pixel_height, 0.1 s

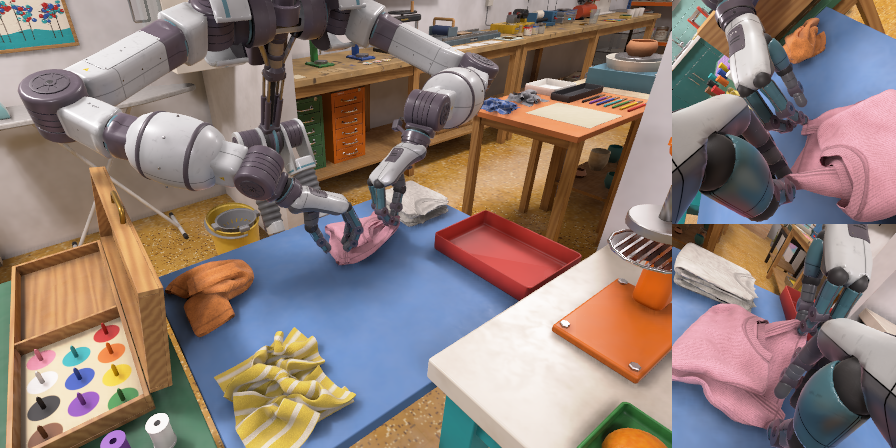R -24 528 796, 14 99 3, 98 -15 17, 24, tips 21 36 153, 30 80 154, 5 80 154. L 109 488 838, 10 99 -14, 79 1 61, 0, tips 22 -53 151, 25 -72 155, 6 -65 152. Base. Camera 585, -2 51 86, 100 5 0

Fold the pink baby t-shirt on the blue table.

R337245046500501498509t501495501i500504500m500505500 L391215097t504471486i504525490m501507497 B500500500
